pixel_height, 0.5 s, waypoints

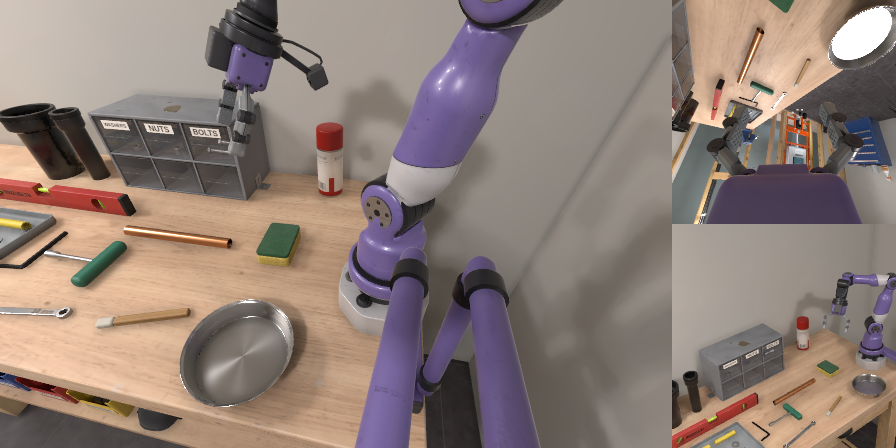R -147 155 378, -41 91 -8, 42 10 -90, 82. Camera 418, 0 63 78, 100 0 0

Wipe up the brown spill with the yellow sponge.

R227163223501488495500
